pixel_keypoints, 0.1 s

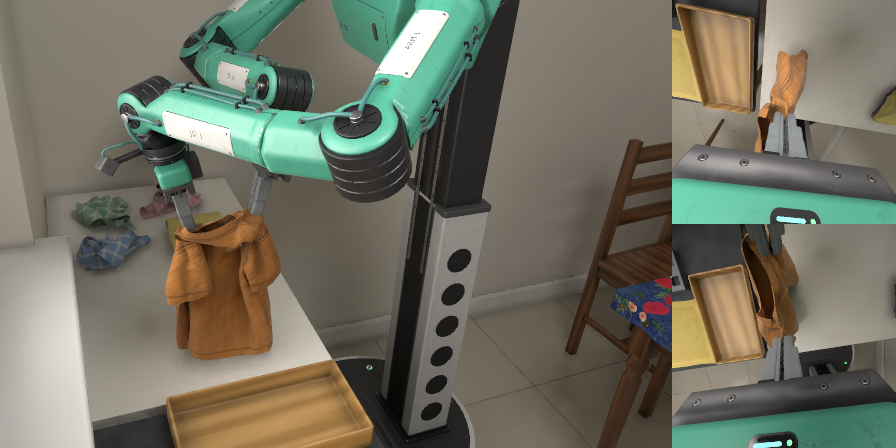R -136 -31 1111, -27 87 40, -39 -48 79, 2. L -247 -5 1077, 14 83 54, -38 -46 80, 3. Base. Camera 1633, 7 -87 -49

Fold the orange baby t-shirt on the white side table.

R436376500422476500418468500 L331400500350491498353498502 B500500500
